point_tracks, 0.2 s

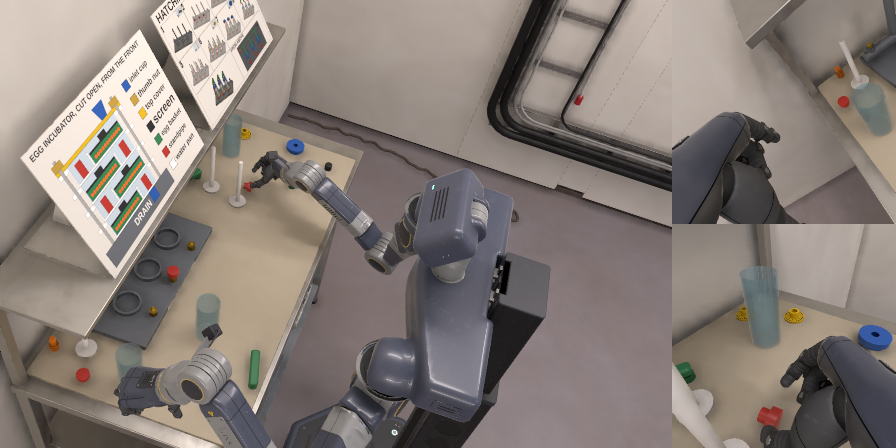R -231 -134 1973, -74 41 53, 1 -79 62, 27, tips 15 17 124, 15 76 125, 6 43 74, -10 40 66, -21 39 59. L -347 328 1275, -17 64 75, 95 32 -6, 72, tips 15 12 123, 15 -106 124, 7 -44 75, -10 -40 66, -21 -39 60. Base. Camera 2344, 17 -64 -75
0: (283.3, 156.3, 1.909)
1: (253.1, 182.1, 1.958)
2: (254.4, 169.7, 1.988)
3: (0.015, 0.017, 0.124)
4: (0.015, 0.076, 0.125)
5: (0.006, 0.043, 0.074)
6: (-0.010, 0.040, 0.066)
7: (-0.021, 0.039, 0.059)
10: (143.8, 369.6, 1.186)
11: (169.5, 409.7, 1.272)
12: (123.1, 392.9, 1.278)
13: (0.015, 0.012, 0.123)
14: (0.015, -0.106, 0.124)
15: (0.007, -0.044, 0.075)
16: (-0.010, -0.040, 0.066)
17: (-0.021, -0.039, 0.060)
base: (0.000, 0.000, 0.000)

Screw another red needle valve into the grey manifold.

0: (285.4, 159.5, 1.909)
1: (253.6, 183.2, 1.958)
2: (256.4, 171.4, 1.989)
3: (0.015, 0.018, 0.124)
4: (0.016, 0.076, 0.125)
10: (143.9, 369.6, 1.186)
11: (169.5, 409.8, 1.273)
12: (123.1, 392.9, 1.278)
14: (0.016, -0.106, 0.124)
16: (-0.010, -0.041, 0.066)
17: (-0.022, -0.038, 0.060)
